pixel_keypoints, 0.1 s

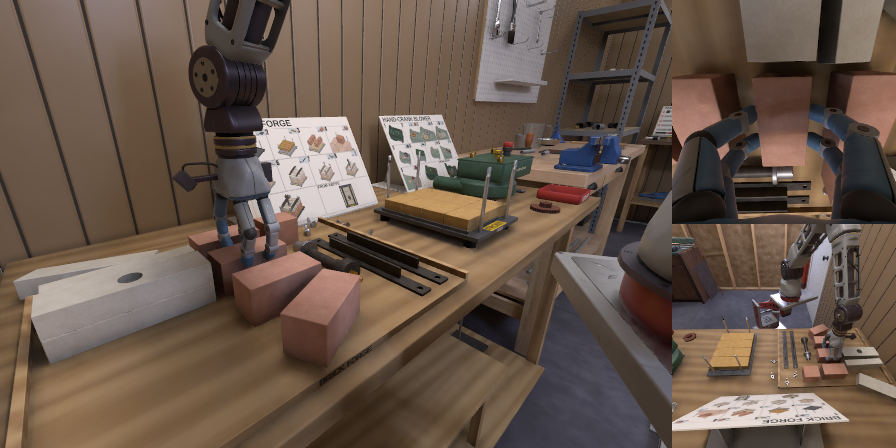R -146 39 511, 0 94 34, -66 -25 70, 50, tips 18 -34 146, 18 32 146, -18 32 146, -18 -34 146. Base. Camera 1096, -1 -94 -34

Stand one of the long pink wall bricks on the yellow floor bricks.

R401397479417517490402502472t500528491i500458483m500459483r500542484 B500500500
